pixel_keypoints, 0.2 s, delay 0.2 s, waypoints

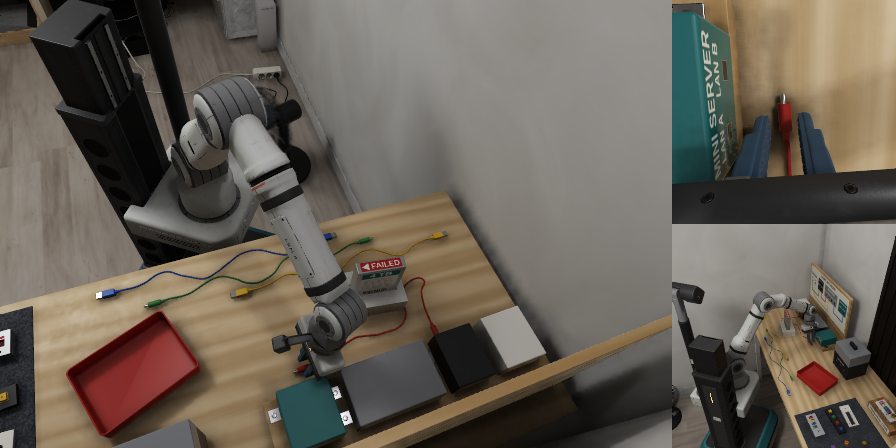R -59 282 899, -30 60 74, -41 -78 48, 23. Base. Camera 940, 9 -54 -84

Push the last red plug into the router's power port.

R483676518 B500500500
